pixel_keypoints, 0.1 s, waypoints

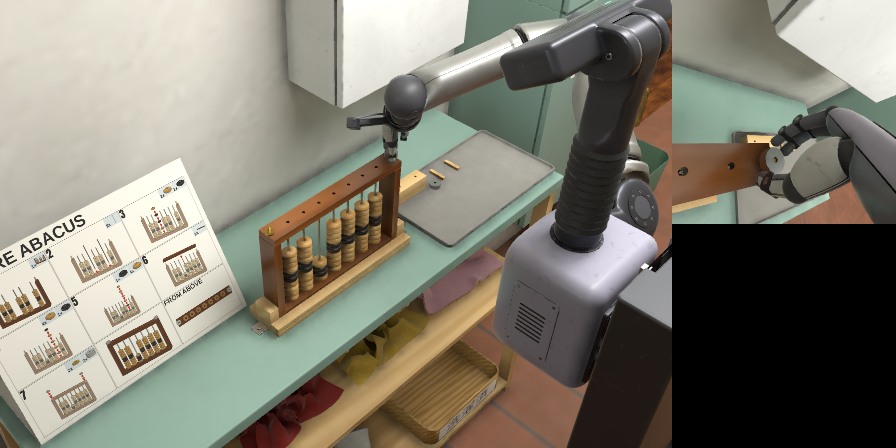R 101 -134 1444, 0 75 66, 2 -66 75, 28, tips 12 19 104, 20 60 106, 5 60 105, -8 34 55. Base. Camera 1086, 0 -75 -66

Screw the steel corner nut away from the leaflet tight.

R557306500562396505545382496t500500500i500500500m500498500r500500500 B500500500
